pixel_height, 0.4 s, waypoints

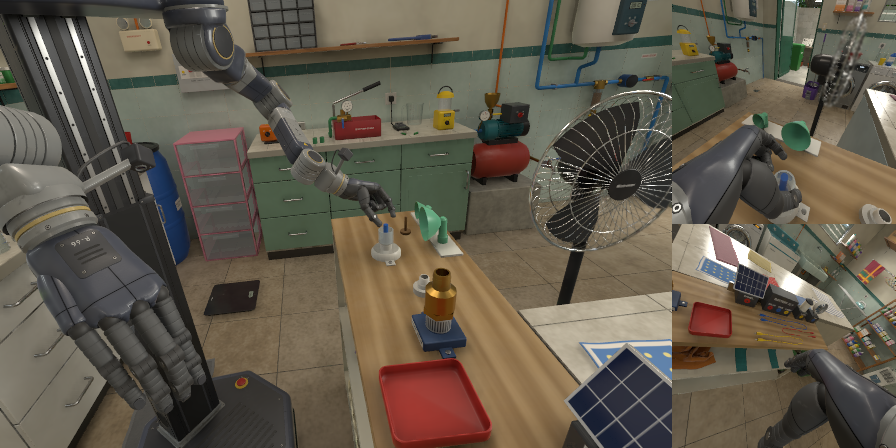R -200 257 255, 0 100 0, 83 0 -56, 96, tips 15 -12 123, 21 106 124, 4 106 125, -13 107 122, -28 104 102. L 102 388 813, 50 75 -43, -66 2 -75, 30, tips 15 -14 124, 16 -74 126, 6 -44 68, -10 -41 60, -22 -40 54. Base. Camera 501, -3 44 90, 100 7 0

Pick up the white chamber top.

R155352243500500500500 L396225114524517517495t499495500i500500499m500500505r500501506l501501505 B500500500
